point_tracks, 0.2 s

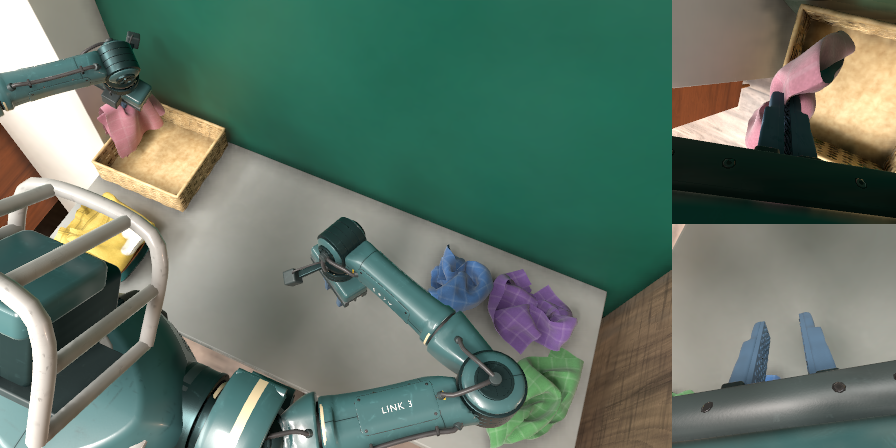R 0 129 1040, -4 48 87, -55 -74 38, 30. L -461 -267 1187, -33 12 94, 84 49 23, 3. Base. Camera 1911, 5 -48 -88
0: (338.3, 264.5, 0.935)
1: (342.5, 301.5, 1.030)
2: (328.1, 280.8, 1.049)
10: (119.3, 79.0, 1.075)
11: (126.3, 102.3, 1.190)
12: (116.3, 96.5, 1.185)
base: (0.000, 0.000, 0.000)

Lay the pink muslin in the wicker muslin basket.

0: (338.3, 264.5, 0.935)
1: (342.5, 301.5, 1.030)
2: (328.1, 280.7, 1.049)
10: (120.5, 86.3, 1.094)
11: (127.8, 108.3, 1.209)
12: (117.2, 102.3, 1.204)
